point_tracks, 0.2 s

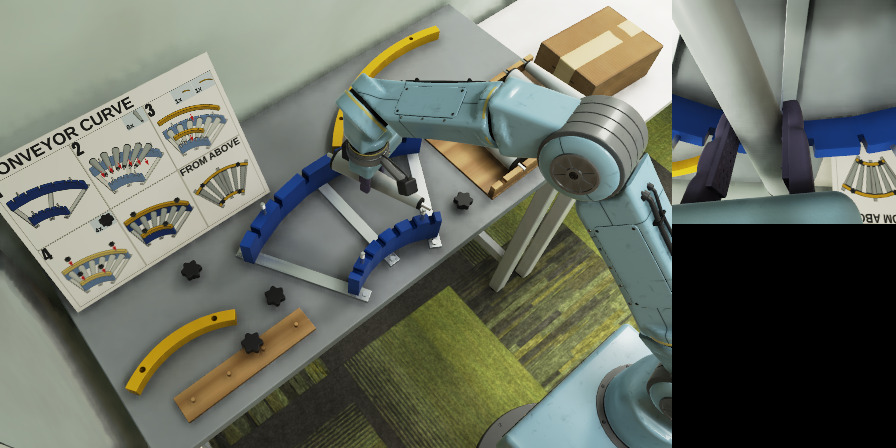R 55 -70 1048, 3 53 85, -58 70 -42, 33. Base. Camera 993, 0 -52 -86
0: (367.2, 138.5, 0.947)
1: (374.4, 173.2, 1.059)
2: (357.7, 193.2, 1.037)
base: (0.000, 0.000, 0.000)

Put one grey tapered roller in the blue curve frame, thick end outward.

0: (335.5, 157.5, 0.924)
1: (341.1, 196.9, 1.030)
2: (335.1, 205.2, 1.021)
